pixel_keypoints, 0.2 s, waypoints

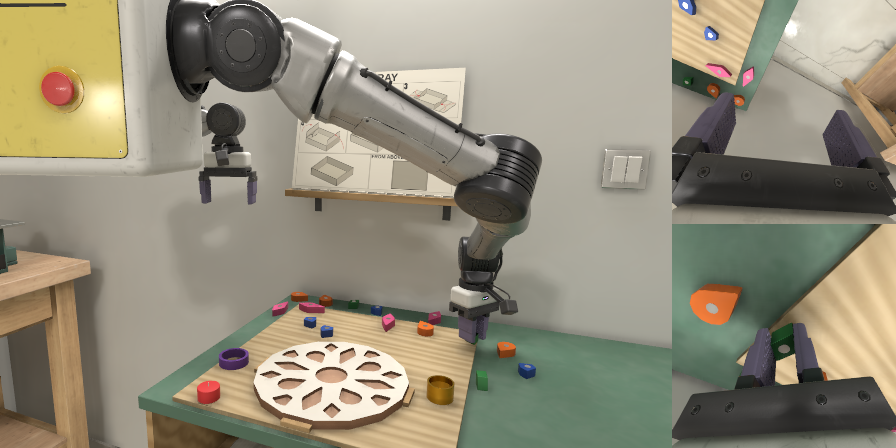R 292 233 952, -1 98 18, -86 8 -51, 22. L -244 -59 1016, -1 98 18, -100 -2 6, 94. Base. Camera 1290, 1 -98 -18

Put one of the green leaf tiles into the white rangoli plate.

R632570478631652473624655484 L391380500
